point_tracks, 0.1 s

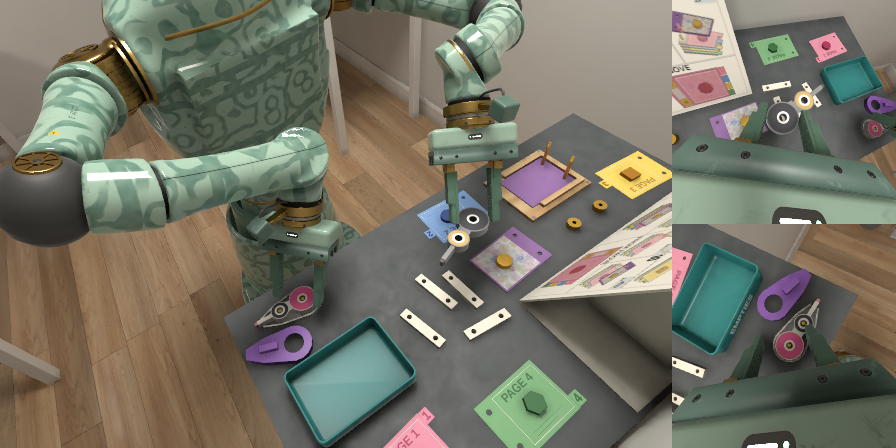R -60 107 630, -5 93 36, -94 -16 29, 58. L 196 -14 572, 9 99 13, -99 8 8, 44. Camera 596, -13 -62 -77
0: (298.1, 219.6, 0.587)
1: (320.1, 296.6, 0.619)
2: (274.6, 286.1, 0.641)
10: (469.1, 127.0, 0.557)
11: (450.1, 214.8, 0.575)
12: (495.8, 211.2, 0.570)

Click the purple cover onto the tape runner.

0: (288.6, 225.7, 0.574)
1: (310.8, 300.7, 0.608)
2: (281.6, 300.2, 0.615)
10: (468.9, 127.1, 0.557)
11: (453.5, 214.6, 0.574)
12: (492.1, 211.6, 0.570)
